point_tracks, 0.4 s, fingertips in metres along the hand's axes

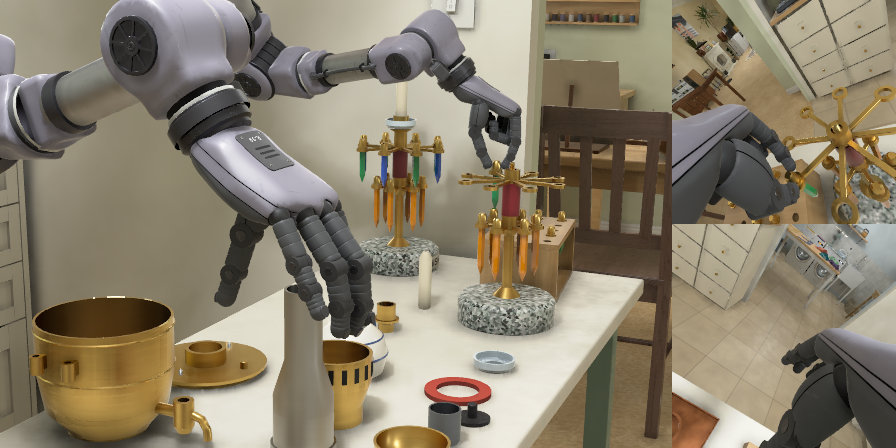R -35 61 804, -1 98 22, 88 11 -45, 96, tips 15 -12 123, 26 105 124, 5 106 125, -16 106 122, -40 102 103. L 255 -101 1661, 3 98 21, -100 2 3, 4, tips 14 -33 124, 22 -60 126, 5 -45 63, -12 -43 55, -28 -40 51. Base. Camera 506, 1 -98 -22
0: (289.2, 147.1, 0.778)
1: (226.5, 291.1, 0.830)
2: (356.8, 312.6, 0.778)
3 thumb: (0.015, -0.012, 0.123)
4 index: (0.026, 0.105, 0.124)
5 middle: (0.005, 0.106, 0.125)
6 ring: (-0.016, 0.106, 0.122)
7 little: (-0.040, 0.102, 0.103)
10: (495.6, 83.7, 1.637)
11: (487.9, 159.7, 1.662)
12: (503.0, 159.3, 1.661)
13 thumb: (0.014, -0.033, 0.124)
14 index: (0.022, -0.060, 0.126)
15 middle: (0.005, -0.045, 0.063)
16 ring: (-0.012, -0.043, 0.055)
17 little: (-0.028, -0.040, 0.051)
base: (0.000, 0.000, 0.000)

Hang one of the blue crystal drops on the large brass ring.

10: (495.8, 78.5, 1.635)
11: (486.0, 154.7, 1.660)
12: (505.3, 154.2, 1.659)
13 thumb: (0.015, -0.027, 0.124)
14 index: (0.023, -0.065, 0.126)
15 middle: (0.005, -0.044, 0.070)
16 ring: (-0.012, -0.042, 0.062)
17 little: (-0.027, -0.038, 0.058)
